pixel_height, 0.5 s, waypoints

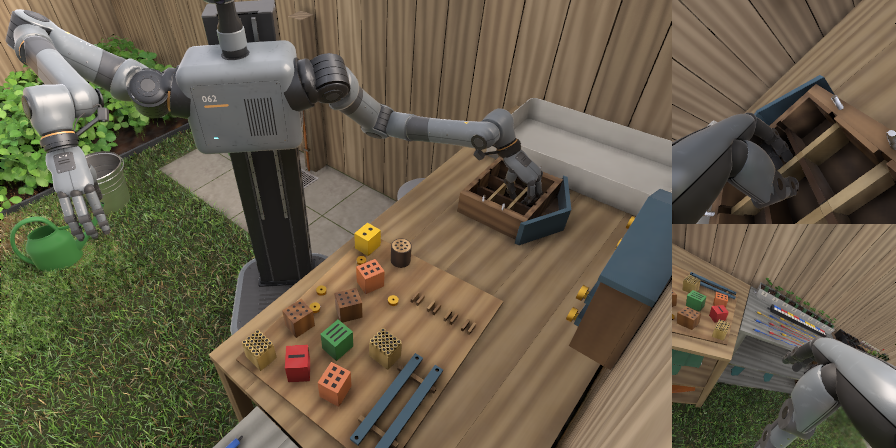R -517 623 727, 1 100 0, 37 -1 -93, 96, tips 17 -13 122, 29 106 123, 6 107 125, -18 107 121. L 473 897 1038, 7 100 2, -73 4 68, 20, tips 16 -28 123, 25 -64 124, 6 -65 124, -13 -40 66. Base. Camera 946, -4 68 73, 100 5 0

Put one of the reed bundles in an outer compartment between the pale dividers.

Rt500500500 L519183111500510500501t500500500i500499500m500500500r500499500 B500500500
